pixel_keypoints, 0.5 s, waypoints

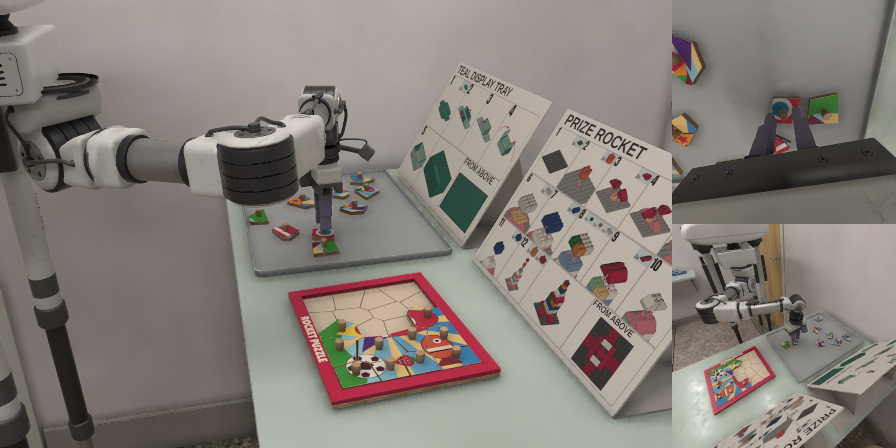R -24 -7 1216, 2 91 41, 28 39 -88, 24. Base. Camera 526, -2 -91 -41

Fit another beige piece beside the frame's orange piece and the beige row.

R485414505484495504490508505 B500500500
